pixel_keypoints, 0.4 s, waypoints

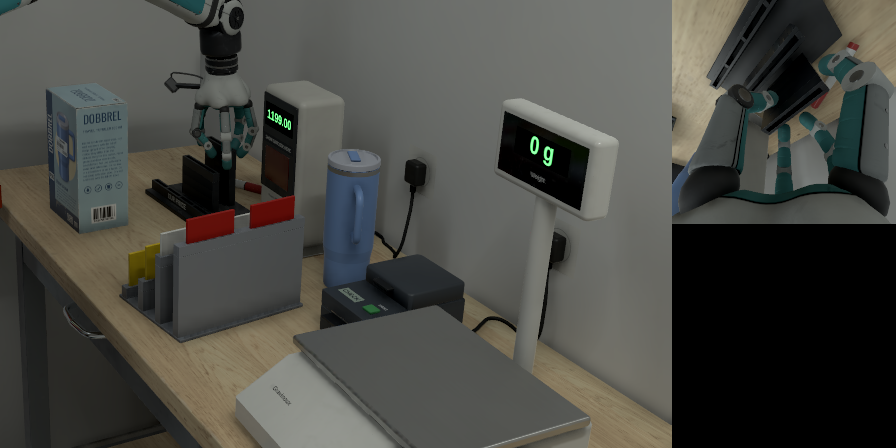R -207 -142 2097, 0 91 40, 90 -18 40, 39, tips 0 -25 147, 67 -22 147, 17 24 149, -17 23 149, -67 -22 147. Camera 791, 6 -92 -38

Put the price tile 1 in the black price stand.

R386273493374368494402362493t500501499i500501500m499498498r501498499l500501500
